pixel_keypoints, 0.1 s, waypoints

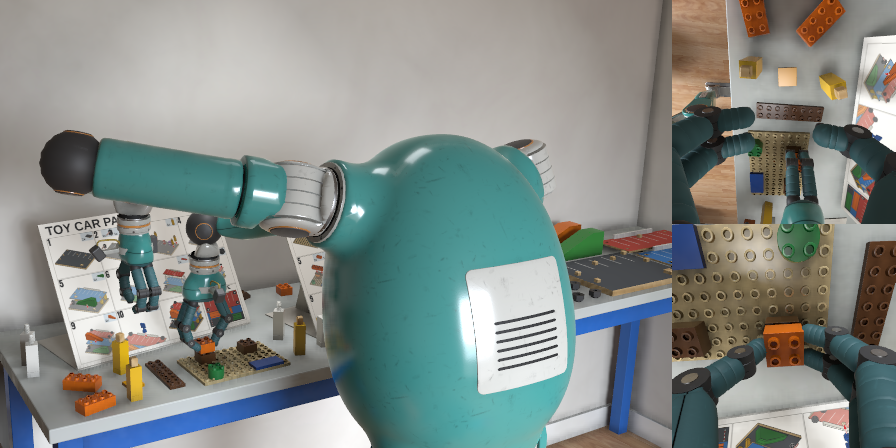R -264 234 1733, -3 97 23, -82 10 -56, 25, tips 0 -21 145, 12 21 146, -12 21 146. L -370 154 1598, -3 97 26, -57 -23 79, 43, tips 0 31 130, 12 -29 131, -12 -30 131. Base. Camera 714, 3 -97 -25

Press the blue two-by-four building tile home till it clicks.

R369596502376679499362683504t500520492i500483494m500482494 L299530501294616499307630502t500501500i500499501m500500500 B500500500
